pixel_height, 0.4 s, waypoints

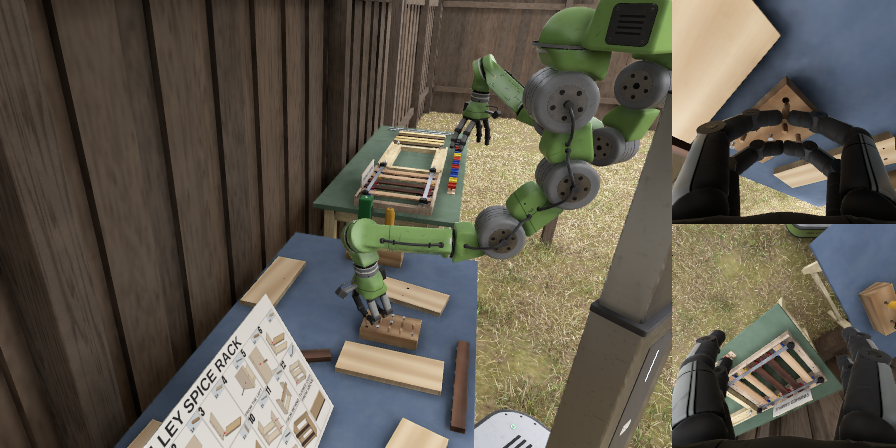R 485 425 1564, -4 100 4, -79 0 -61, 126, tips 18 -74 147, 18 74 147, -18 74 147, -18 -74 147. L 119 729 965, 19 98 10, -47 0 88, 3, tips 18 10 131, 18 -9 130, -18 -6 129, -18 6 129. Base. Camera 790, 1 43 90, 100 -3 0

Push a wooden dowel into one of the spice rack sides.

L372307081501506500497t500496498i500506497m500504498r500496498 B500500500
